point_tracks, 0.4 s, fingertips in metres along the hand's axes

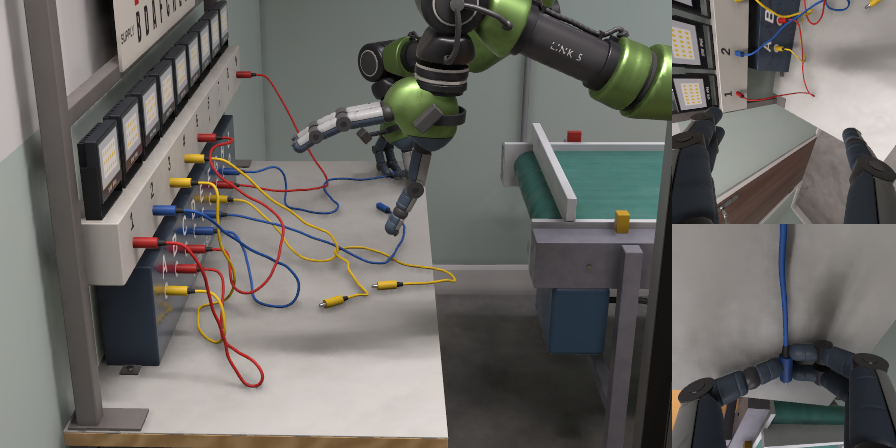R 116 -86 1980, -3 81 58, -47 -53 71, 5, tips 0 -9 123, 12 13 128, -12 13 129. L 17 -49 1168, -70 67 23, 71 64 29, 126, tips 0 75 145, 12 -74 147, -12 -74 147. Base. Camera 645, -2 -93 -37
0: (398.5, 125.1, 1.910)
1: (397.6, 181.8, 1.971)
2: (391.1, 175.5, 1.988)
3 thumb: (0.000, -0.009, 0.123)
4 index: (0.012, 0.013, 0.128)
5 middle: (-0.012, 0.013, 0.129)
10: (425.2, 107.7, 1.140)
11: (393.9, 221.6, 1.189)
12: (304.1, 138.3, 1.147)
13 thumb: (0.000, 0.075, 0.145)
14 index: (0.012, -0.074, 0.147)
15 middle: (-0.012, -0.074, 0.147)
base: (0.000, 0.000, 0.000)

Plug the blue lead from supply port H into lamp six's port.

0: (397.1, 119.4, 1.905)
1: (395.7, 175.7, 1.968)
2: (390.3, 170.7, 1.982)
3 thumb: (0.000, -0.001, 0.120)
4 index: (0.012, 0.003, 0.124)
5 middle: (-0.012, 0.003, 0.123)
10: (424.1, 107.2, 1.142)
11: (393.0, 221.0, 1.191)
12: (303.2, 137.9, 1.149)
